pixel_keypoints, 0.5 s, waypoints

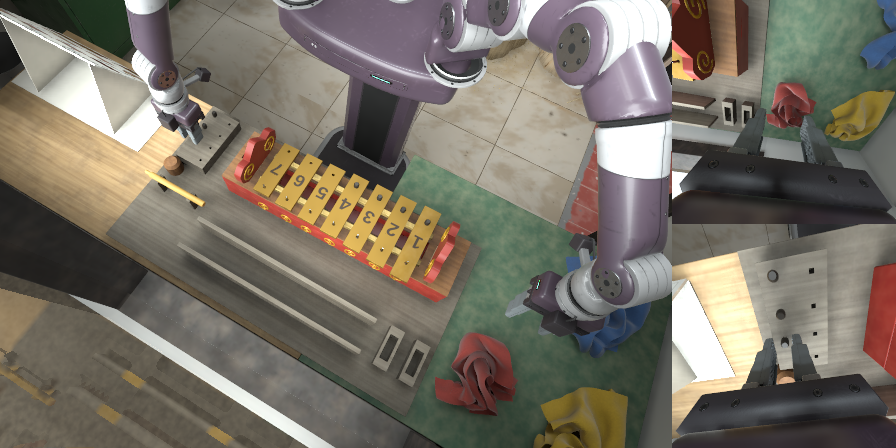R -349 -217 952, -4 35 94, 88 46 -13, 24. L 330 159 673, -10 43 90, 87 48 -13, 50. Base. Camera 1675, 5 -35 -93

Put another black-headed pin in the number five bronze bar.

R340321507349362506364373506 L736610500 B500500500
